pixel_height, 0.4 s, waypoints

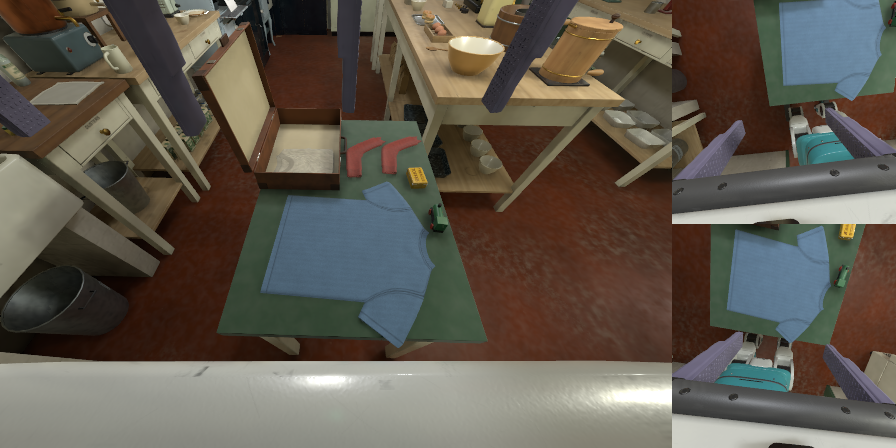R 82 101 221, 0 100 0, 100 0 0, 128. L -190 99 179, 0 100 0, 100 0 0, 128. Base. Head 0 55. Camera 562, 0 82 58, 100 0 0

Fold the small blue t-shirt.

R420109449500500500494 L117129451500500500494 B500500501 E500502
